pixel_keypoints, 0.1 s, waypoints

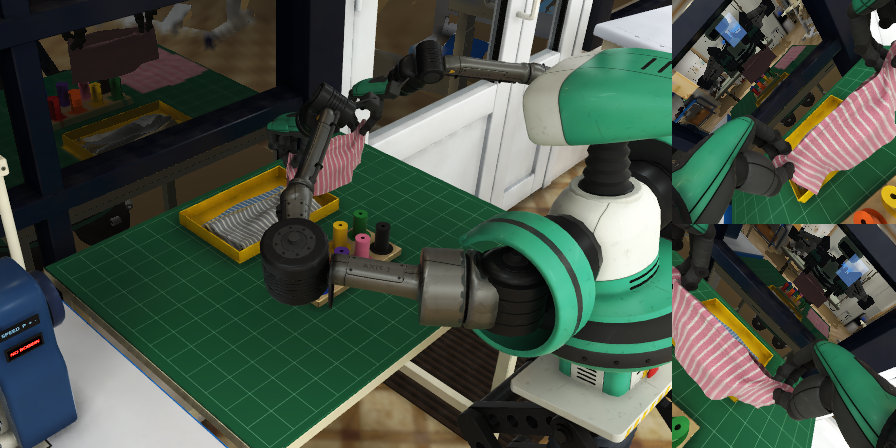R 51 -199 1595, -15 74 65, -83 -45 32, 1, tips 16 41 123, 24 57 125, 6 57 125, -10 43 56, -22 42 51. L -82 -120 1471, -15 74 65, 56 61 -56, 0, tips 17 -43 122, 24 -57 125, 6 -53 123, -11 -43 56, -22 -42 51. Base. Camera 1764, 4 -82 -57

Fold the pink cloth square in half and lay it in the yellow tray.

R535281501528358502522354500t502517493i498490496m499491496r500500500l500500500 L464327500459410500454401500t501486494i498510496m500506497r501501501l500500500 B514517501
